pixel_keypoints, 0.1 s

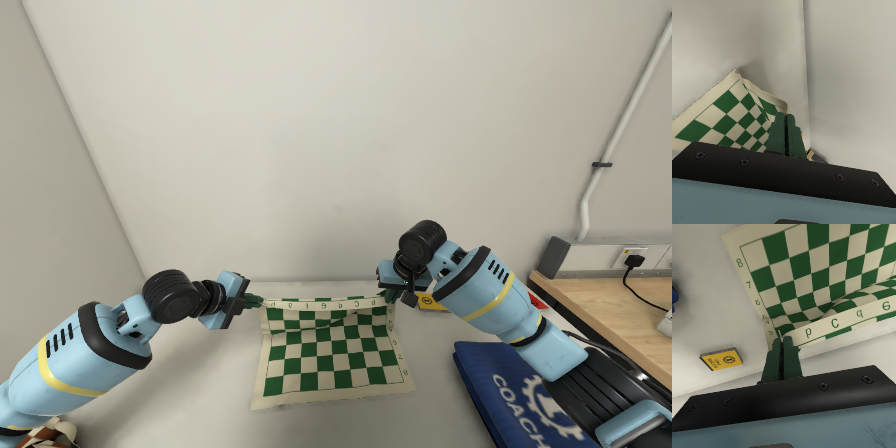R 139 189 574, -14 74 65, -99 -11 -9, 3. L -201 197 569, 42 34 84, 38 -91 18, 2. Base. Head 0 25. Camera 1441, 0 -91 -42

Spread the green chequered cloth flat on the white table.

R569555517557598518547596516 L381597516423596516418612513 B500500500 E500501
